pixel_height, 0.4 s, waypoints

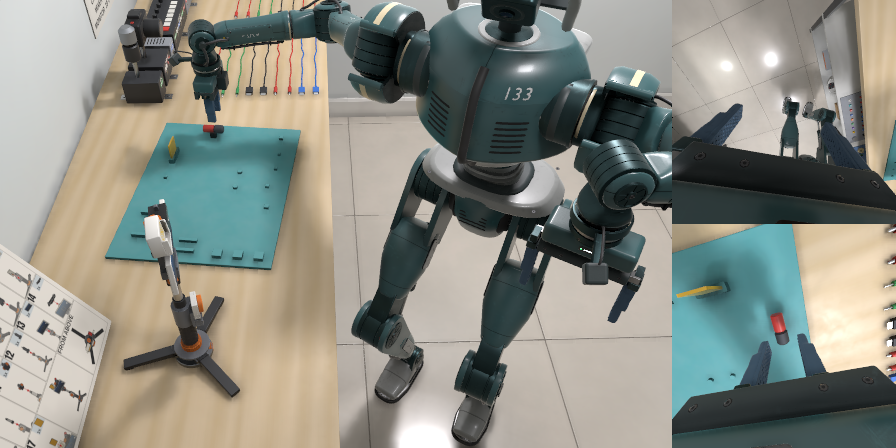R -308 942 1322, -1 100 1, 10 -1 100, 38. L 312 672 531, 0 100 0, -85 0 53, 110. Base. Camera 1025, 0 71 70, 100 0 0

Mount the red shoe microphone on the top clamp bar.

R215126040499499500500
